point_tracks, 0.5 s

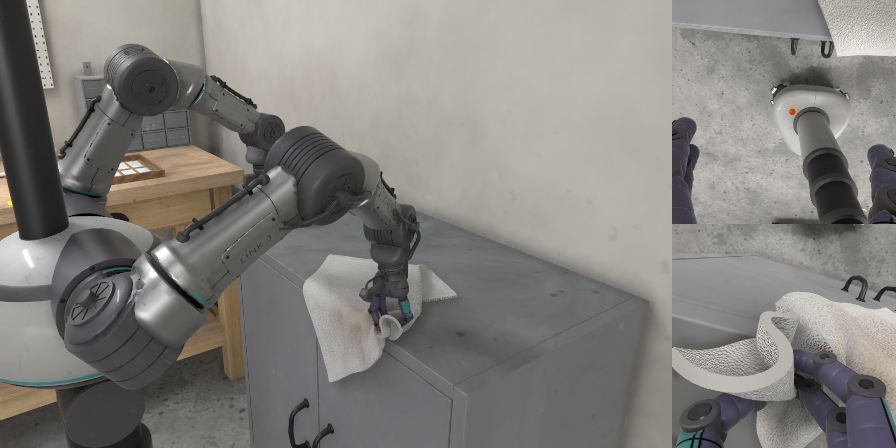R 85 159 833, 4 93 36, -81 -18 55, 0, tips 0 -7 95, 8 7 95, -8 1 97. L -125 2 982, 1 94 34, 56 28 -78, 83, tips 0 50 96, 8 -49 97, -8 -49 97. Camera 1351, -1 -94 -34
0: (389.6, 255.3, 0.789)
1: (395.8, 327.8, 0.827)
2: (384.5, 324.1, 0.838)
3: (0.000, -0.007, 0.095)
4: (0.008, 0.007, 0.095)
5: (-0.008, 0.001, 0.097)
10: (262.4, 159.4, 0.940)
11: (279.7, 232.4, 0.941)
12: (253.7, 216.4, 1.022)
13: (0.000, 0.050, 0.096)
14: (0.008, -0.049, 0.097)
15: (-0.008, -0.049, 0.097)

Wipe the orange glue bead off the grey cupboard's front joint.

0: (385.3, 254.5, 0.798)
1: (391.5, 326.4, 0.836)
2: (380.3, 322.8, 0.847)
3: (0.000, 0.024, 0.066)
4: (0.008, -0.018, 0.078)
5: (-0.008, -0.028, 0.072)
10: (262.6, 159.4, 0.941)
11: (279.8, 232.4, 0.942)
12: (253.9, 216.4, 1.022)
